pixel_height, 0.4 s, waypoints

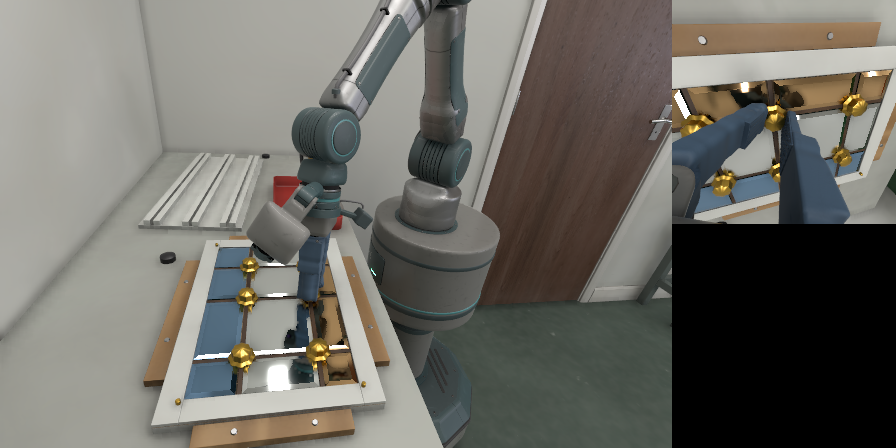R -15 369 446, -4 98 -21, -19 -22 -96, 22. Base. Camera 405, 4 48 88, 100 -8 0

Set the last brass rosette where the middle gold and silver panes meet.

R303288037499589500491 B500500500
